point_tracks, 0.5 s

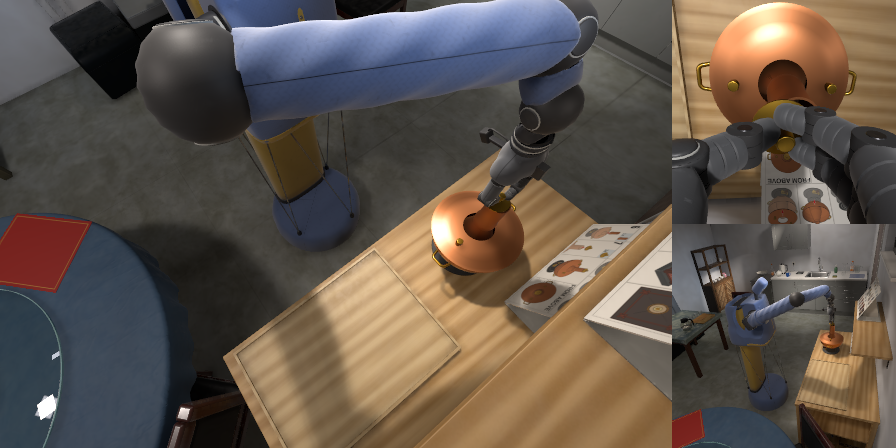R 364 -68 675, 21 38 90, 78 -62 9, 0, tips 0 -14 176, 15 1 175, -15 14 178. Base. Camera 978, -8 -41 -91
0: (516.3, 162.0, 0.567)
1: (495.2, 195.2, 0.674)
2: (501.8, 189.7, 0.675)
3: (0.000, -0.014, 0.176)
4: (0.015, 0.001, 0.175)
5: (-0.015, 0.014, 0.178)
base: (0.000, 0.000, 0.000)

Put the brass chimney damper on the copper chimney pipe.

0: (522.5, 159.0, 0.573)
1: (501.1, 192.5, 0.680)
2: (507.7, 187.0, 0.682)
3: (0.000, -0.005, 0.173)
4: (0.015, 0.001, 0.174)
5: (-0.015, -0.001, 0.172)
